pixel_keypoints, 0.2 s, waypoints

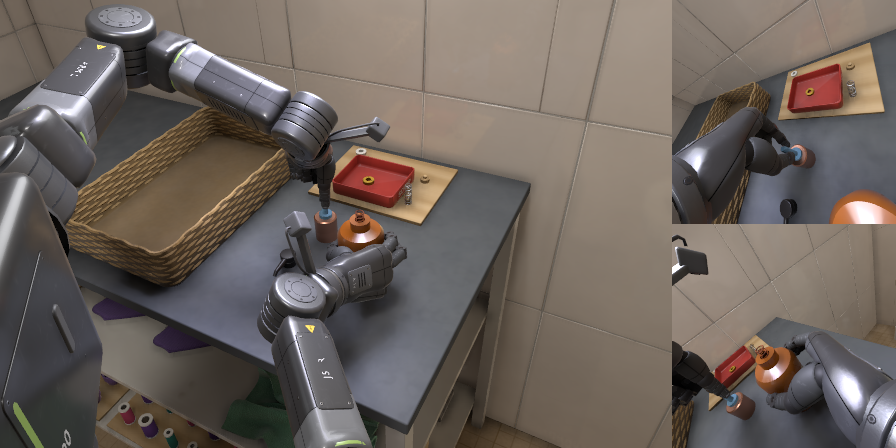R 38 33 879, -5 -24 97, 99 -11 2, 64, tips 16 8 124, 24 87 125, 6 88 126, -10 43 56, -22 42 51. L -20 -46 964, 7 78 62, 6 62 -78, 1, tips 16 -35 125, 16 -57 126, 7 -45 63, -10 -43 56, -22 -42 51. Base. Camera 1472, -7 -78 -63

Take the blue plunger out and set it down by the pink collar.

R530567500502534501546527500t502548487i498476497m499474495r501499500l501499500 L480361496487461494486447499t501506500i500493500m500501502r500500502l501501501 B500500500
